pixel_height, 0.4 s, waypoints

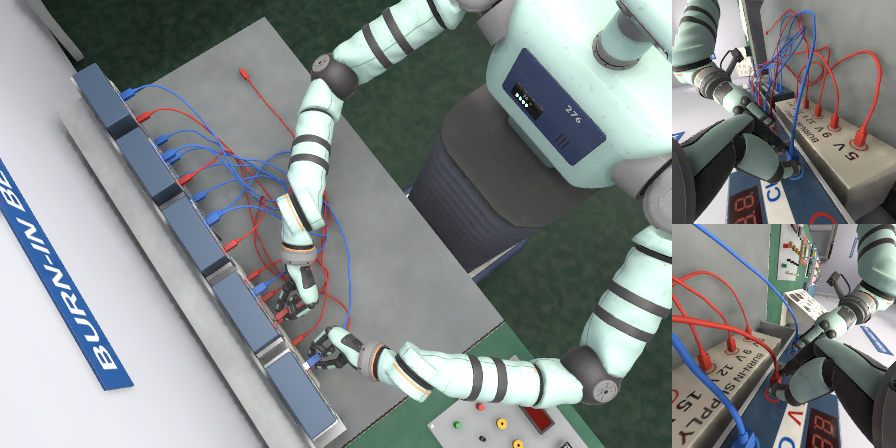R -85 932 79, -59 63 -50, 65 0 -76, 1, tips 13 29 104, 14 49 105, 6 38 53. L -26 931 -3, -66 65 -39, 50 -1 -86, 4, tips 14 -27 104, 13 -50 105, 6 -38 53. Base. Camera 1094, 1 97 26, 100 -1 0

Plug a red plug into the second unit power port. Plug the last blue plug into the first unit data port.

R279314161500500500499t504531485i506471484m500500500 L310362161501500500496t503469485i506529484m500500500 B500500500
